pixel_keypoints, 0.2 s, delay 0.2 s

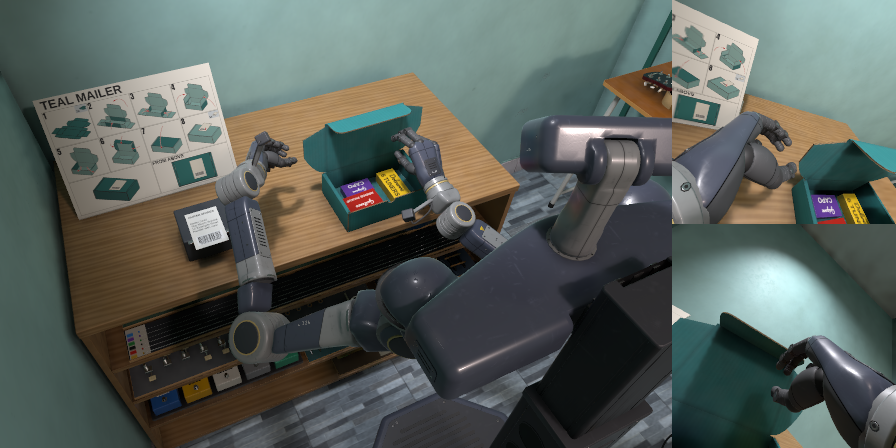R 152 -188 1290, -45 -42 79, -8 -86 -50, 25, tips 15 27 124, 24 67 125, 6 66 125, -10 40 66, -21 39 59. L -116 -163 1268, 69 -5 72, 59 61 -53, 24, tips 15 -27 124, 24 -66 125, 6 -66 125, -10 -40 66, -21 -39 60. Base. Camera 1839, 1 -66 -75

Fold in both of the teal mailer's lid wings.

R610380508575387505574364515t500500500i500500500m500501500r500500500l501500499 L410393501457405499445388502t500500500i500500500m500500500r500500500l500500500 B500500500
